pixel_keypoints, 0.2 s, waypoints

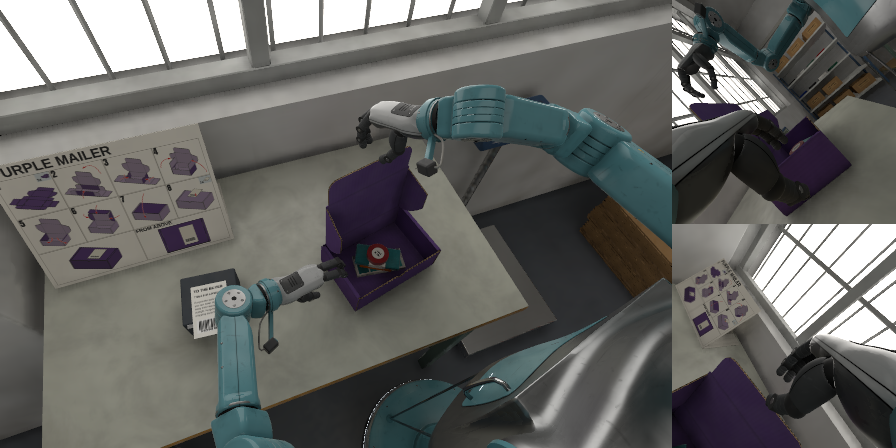R 72 -137 710, -20 39 90, -70 -70 15, 30, tips 15 25 124, 21 70 125, 4 70 125. L -16 131 845, 47 16 87, -71 66 26, 66, tips 15 -6 124, 21 -87 125, 4 -88 126. Base. Camera 881, 5 -52 -85

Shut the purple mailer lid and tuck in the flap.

R539323509530401508510370510t499500500m500500500 L462585500479604499504570502t500500500i500500500m500500500 B500500500
